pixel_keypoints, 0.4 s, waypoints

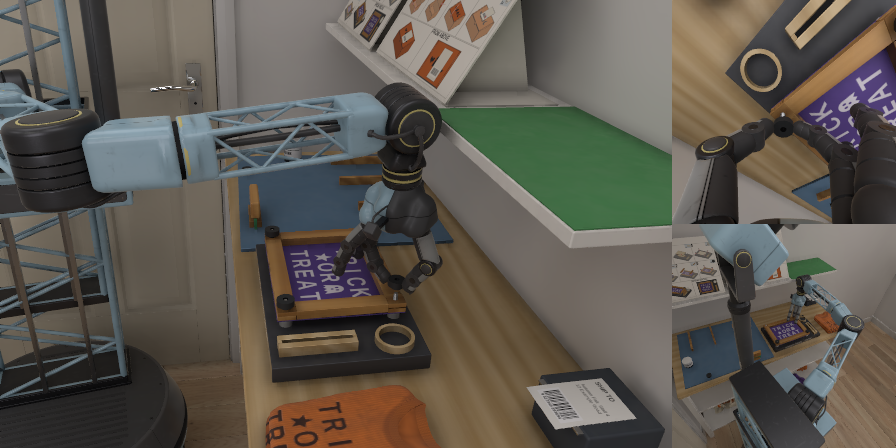R 100 86 981, 1 85 53, -82 -29 49, 24, tips 0 -25 176, 30 95 176, 0 22 178, -30 94 176. Base. Camera 621, 4 -89 -45

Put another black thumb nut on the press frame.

R562487501568583505552575497t500509497i500500500m500489496r500500500 B500500500
